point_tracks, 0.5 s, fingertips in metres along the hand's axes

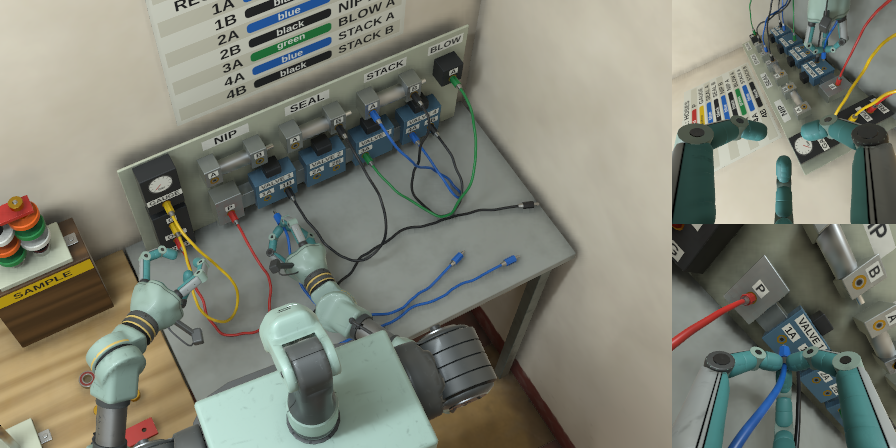R -113 0 1950, -49 -72 49, 80 -60 -9, 5, tips 0 -11 133, 10 6 134, -8 5 133. L -264 66 1654, 39 -66 64, 2 71 71, 41, tips 0 29 132, 25 -14 132, -24 -14 132. Base. Camera 1761, -1 -51 -86
0: (308.3, 265.7, 1.891)
1: (276.7, 226.7, 1.951)
2: (286.0, 219.6, 1.949)
3 thumb: (0.000, -0.011, 0.133)
4 index: (0.010, 0.006, 0.134)
5 middle: (-0.008, 0.005, 0.133)
10: (152.4, 308.3, 1.577)
11: (189.5, 271.6, 1.676)
12: (185.1, 248.6, 1.633)
13 thumb: (0.000, 0.029, 0.132)
14 index: (0.025, -0.014, 0.132)
15 middle: (-0.024, -0.014, 0.132)
base: (0.000, 0.000, 0.000)

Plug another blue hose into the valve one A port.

0: (301.5, 256.4, 1.917)
1: (271.1, 217.6, 1.977)
2: (281.5, 210.4, 1.975)
3 thumb: (0.000, 0.006, 0.120)
4 index: (-0.012, -0.007, 0.112)
5 middle: (0.013, -0.007, 0.113)
10: (157.1, 324.7, 1.585)
11: (188.4, 274.6, 1.670)
12: (171.0, 256.2, 1.626)
